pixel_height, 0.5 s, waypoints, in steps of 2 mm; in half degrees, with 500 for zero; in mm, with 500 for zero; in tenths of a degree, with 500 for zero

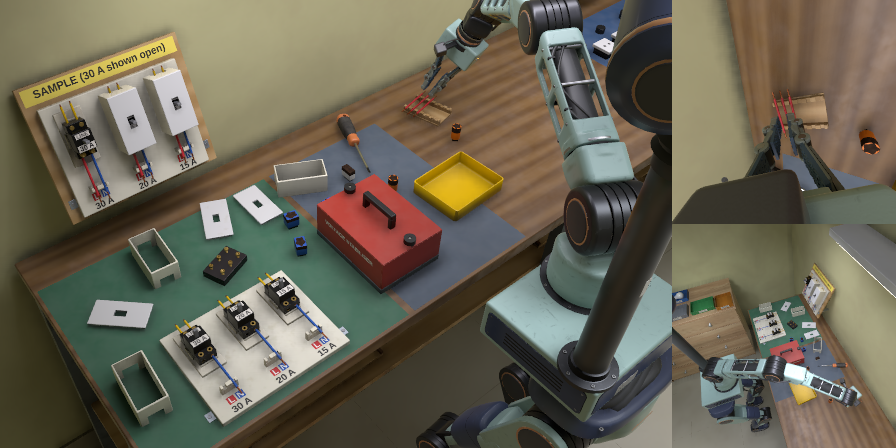R 244 1043 1508, -34 91 25, 72 42 -54, 13. Base. Camera 1920, 0 71 70, 100 -1 0

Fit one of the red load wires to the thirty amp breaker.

R430097420
